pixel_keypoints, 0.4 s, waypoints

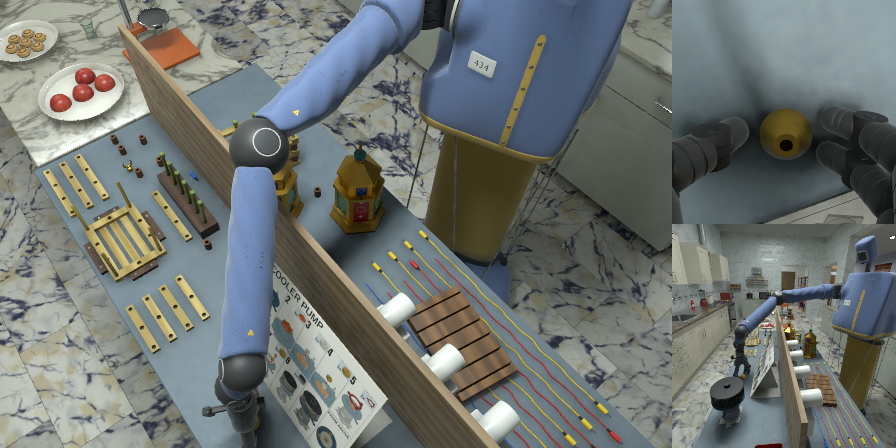R -205 474 1346, 0 56 83, -15 -82 55, 54, tips 0 -39 177, 15 37 178, -15 37 178. Base. Camera 2202, 0 -56 -83

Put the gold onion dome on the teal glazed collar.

R407771501415812503413773499t500505500i500496500m500495500 B500500500
